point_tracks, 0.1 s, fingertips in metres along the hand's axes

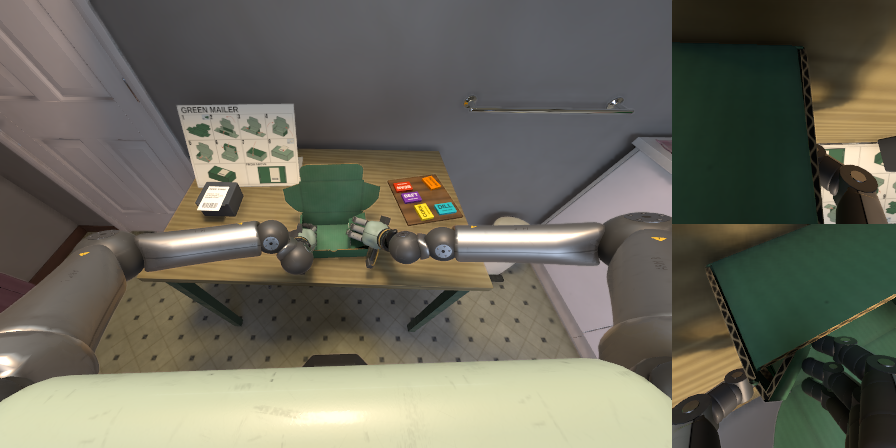R 87 14 742, -33 -18 93, -90 -23 -36, 34, tips 0 -27 144, 23 33 146, 0 24 146, -23 23 146. L -114 28 753, -10 -22 97, -99 -1 -10, 3, tips 0 11 143, 23 -11 146, 0 -10 146, -23 -9 145. Base. Camera 1458, 0 -59 -80
0: (379.8, 235.5, 0.630)
1: (368.0, 229.0, 0.751)
2: (354.1, 225.5, 0.732)
3 thumb: (0.000, -0.027, 0.144)
4 index: (0.023, 0.033, 0.146)
5 middle: (0.000, 0.024, 0.146)
6 ring: (-0.023, 0.023, 0.146)
10: (298.9, 242.3, 0.637)
11: (297.5, 231.4, 0.752)
12: (304.6, 231.5, 0.754)
13 thumb: (0.000, 0.011, 0.143)
14 index: (0.023, -0.011, 0.146)
15 middle: (0.000, -0.010, 0.146)
16 ring: (-0.023, -0.009, 0.145)
base: (0.000, 0.000, 0.000)

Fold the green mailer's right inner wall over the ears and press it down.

0: (377.7, 238.0, 0.633)
1: (367.8, 228.9, 0.753)
2: (354.6, 226.1, 0.737)
3 thumb: (0.000, -0.024, 0.144)
4 index: (0.023, 0.031, 0.146)
5 middle: (0.000, 0.023, 0.146)
6 ring: (-0.023, 0.021, 0.146)
10: (299.0, 242.4, 0.637)
11: (298.1, 231.5, 0.752)
12: (304.1, 231.5, 0.754)
13 thumb: (0.000, -0.012, 0.130)
14 index: (0.023, 0.000, 0.141)
15 middle: (0.000, 0.004, 0.140)
16 ring: (-0.023, 0.001, 0.141)
